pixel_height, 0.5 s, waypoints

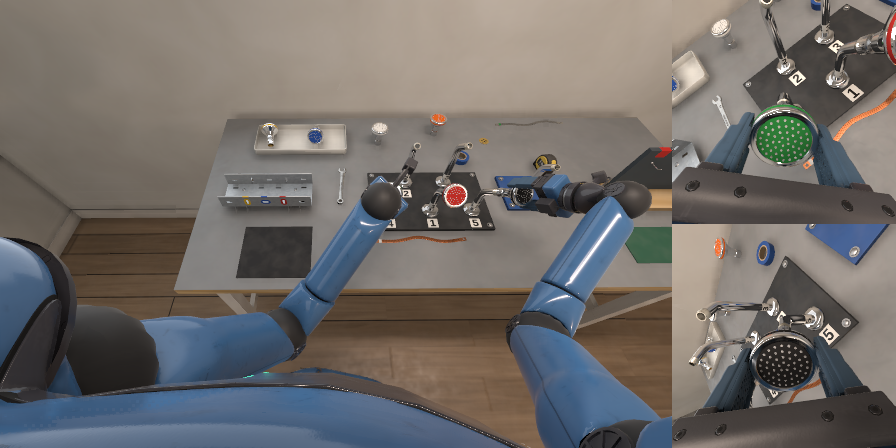R 491 594 486, -27 71 65, 62 65 -44, 64. L 144 595 483, 26 71 66, 67 35 -65, 64. Base. Camera 799, 0 84 55, 100 0 0

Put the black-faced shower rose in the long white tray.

R532192237500498496490 L388194225506515515490 B500500500
